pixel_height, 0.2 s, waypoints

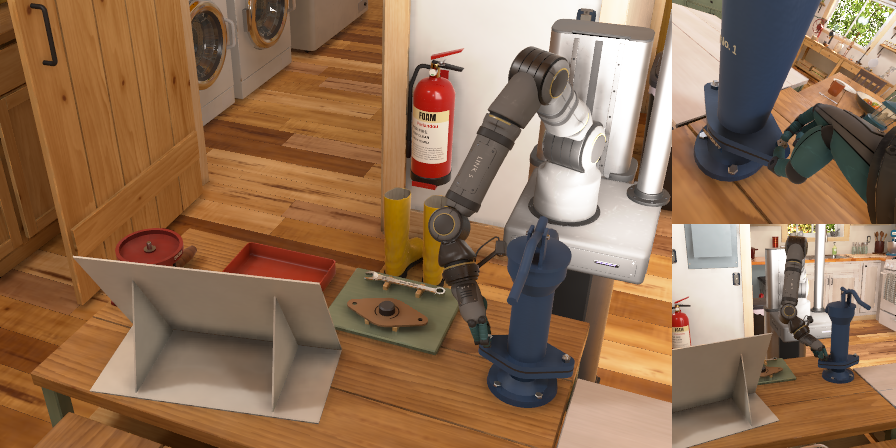R 248 961 1136, 35 93 -12, -15 -6 -99, 3, tips 15 27 90, 16 47 91, 6 36 56. Base. Camera 1035, -1 53 85, 100 2 0

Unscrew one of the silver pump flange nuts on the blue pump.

R487342072496436493497t501507498i501494497m500500499 B500500499
